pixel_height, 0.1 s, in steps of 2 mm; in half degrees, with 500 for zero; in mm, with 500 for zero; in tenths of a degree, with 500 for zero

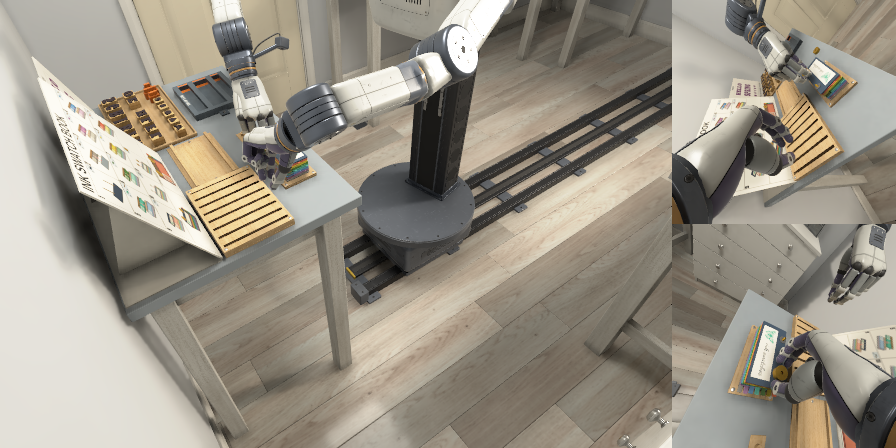R -196 595 852, 0 100 0, 34 0 -94, 28, tips 15 25 125, 24 68 125, 6 69 125, -10 40 66, -22 39 59. L -155 528 629, -31 95 -8, 53 10 -84, 13, tips 15 -33 125, 24 -60 125, 7 -61 126, -10 -40 66, -21 -39 60. Base. Camera 1467, -5 72 69, 100 6 0

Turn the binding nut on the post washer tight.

R266137436500457500499t500500500i500500500m500500500r500500500l500500500 L270177469500500500501t500500500r500500500l500500500 B500500500
